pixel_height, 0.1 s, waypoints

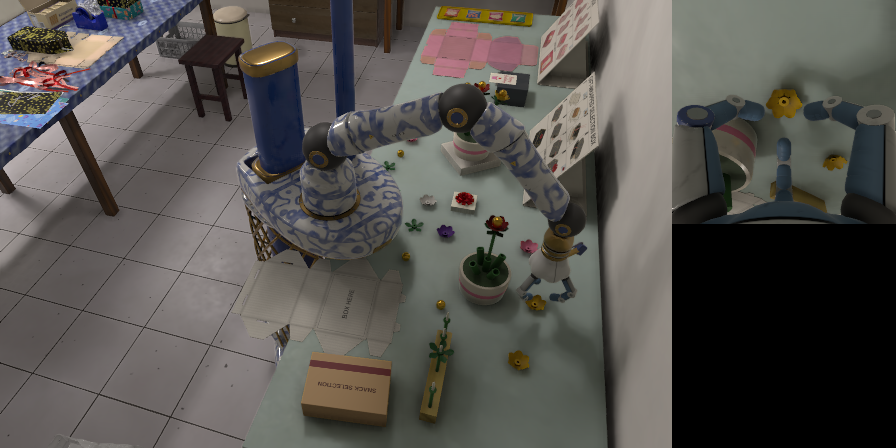R 448 1032 775, 0 100 0, -7 0 -100, 48, tips 0 -32 132, 28 16 133, -28 16 133. Base. Camera 1085, -3 70 71, 100 5 0

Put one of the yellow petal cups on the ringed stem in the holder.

R538294046500500500501t500500500i500500500m500500500 B500500500
